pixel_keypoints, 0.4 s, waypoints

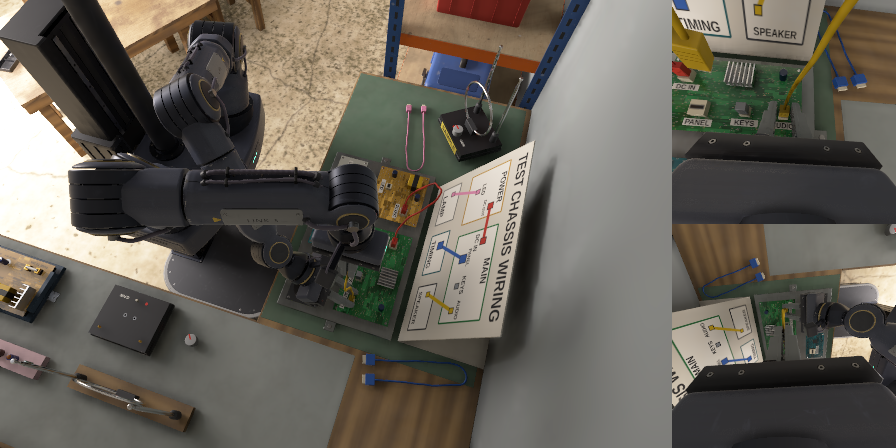R 22 78 786, 1 50 86, -95 -27 16, 2. L 31 164 1015, 72 50 49, -31 85 -41, 20. Base. Camera 1029, -3 -44 -90

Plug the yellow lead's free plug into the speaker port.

R513516500516567500507563499 L455542458495594463503555465 B500500500
